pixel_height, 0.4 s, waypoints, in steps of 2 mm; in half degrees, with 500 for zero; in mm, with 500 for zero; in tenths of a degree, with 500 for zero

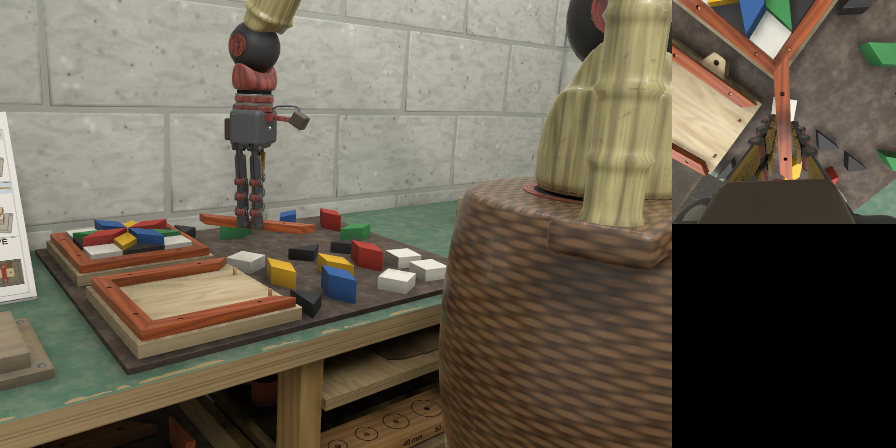R -132 220 954, 1 100 0, 22 -1 97, 21. Base. Camera 1186, 1 23 97, 100 -5 0

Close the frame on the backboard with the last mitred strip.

R252228483499558500491 B500500500
